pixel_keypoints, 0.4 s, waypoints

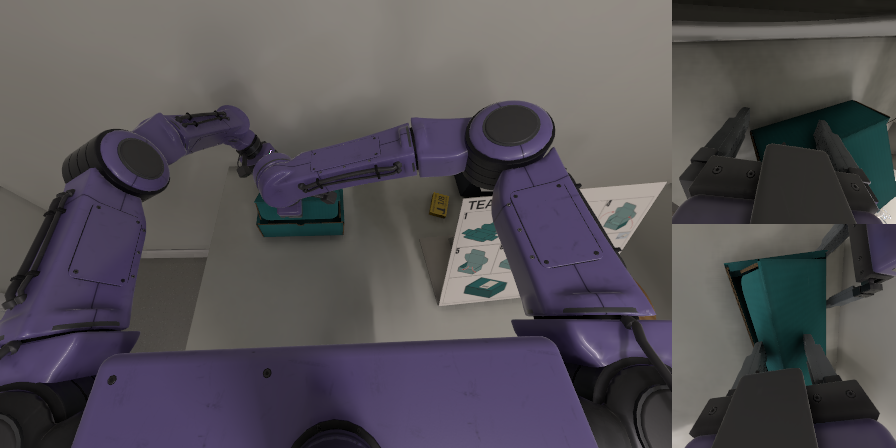R -102 -55 656, -2 10 100, -4 -99 10, 54. L -175 -137 796, 42 51 75, 88 -4 -46, 93. Base. Head -2 61. Camera 676, 0 -48 -88

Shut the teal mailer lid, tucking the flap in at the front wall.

R453457520461508502460452524 L418391500459429497428436503 B500500500 E501500
